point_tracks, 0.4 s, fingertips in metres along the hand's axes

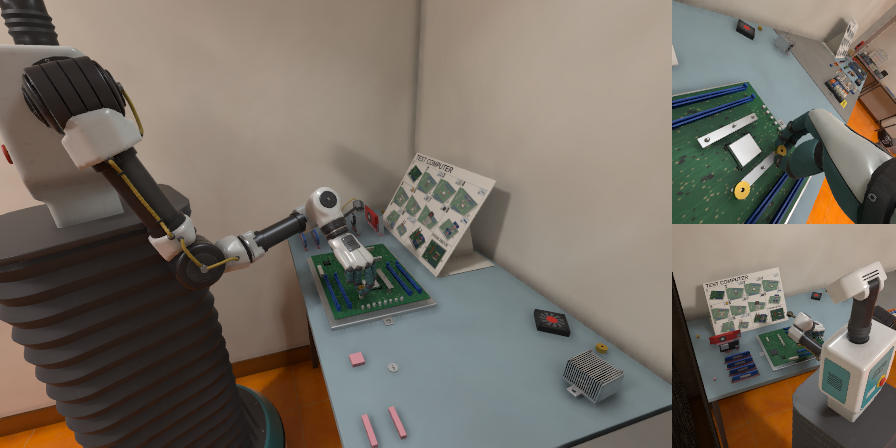R 62 154 763, 8 92 39, 64 25 -73, 8, tips 14 35 124, 24 58 125, 6 58 125, -10 42 56, -22 42 51. Base. Camera 510, -6 -91 -41
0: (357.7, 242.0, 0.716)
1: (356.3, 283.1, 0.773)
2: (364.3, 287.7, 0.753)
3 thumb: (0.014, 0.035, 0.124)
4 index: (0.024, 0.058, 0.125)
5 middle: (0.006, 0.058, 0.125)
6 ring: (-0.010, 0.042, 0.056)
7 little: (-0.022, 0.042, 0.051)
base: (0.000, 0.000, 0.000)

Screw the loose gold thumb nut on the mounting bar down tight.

0: (358.6, 241.4, 0.718)
1: (357.6, 282.2, 0.776)
2: (363.8, 288.5, 0.749)
3 thumb: (0.015, 0.033, 0.124)
4 index: (0.024, 0.061, 0.125)
5 middle: (0.006, 0.060, 0.125)
6 ring: (-0.010, 0.043, 0.056)
7 little: (-0.021, 0.041, 0.051)
